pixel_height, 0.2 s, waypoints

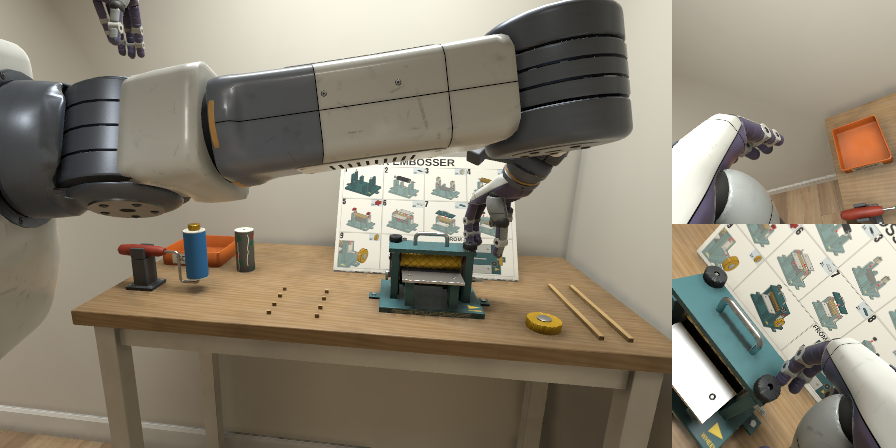R 273 204 687, 0 100 0, -21 0 98, 57, tips 14 11 124, 24 82 125, 6 84 125, -10 42 62, -21 39 56. L -375 -141 760, 0 100 0, 16 0 -99, 96, tips 15 12 123, 21 -106 124, 4 -106 125, -13 -107 122, -28 -104 102. Base. Camera 335, 0 24 97, 100 -1 0

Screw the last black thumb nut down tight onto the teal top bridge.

R492246131500500500499t500499500i500501500m500499501r500500502l500500502 L126044476 B500500500
